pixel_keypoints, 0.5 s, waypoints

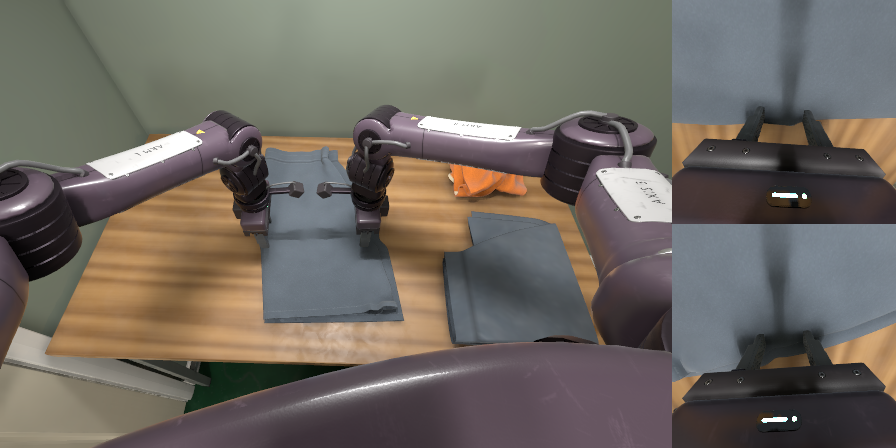R 64 14 768, 0 54 84, -3 -84 54, 55. L -163 17 761, 0 53 85, 3 85 -53, 55. Base. Head -14 57. Camera 1494, 0 -54 -84

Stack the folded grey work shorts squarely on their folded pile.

R530464506 L418465504428530506430492501 B500500500 E500500
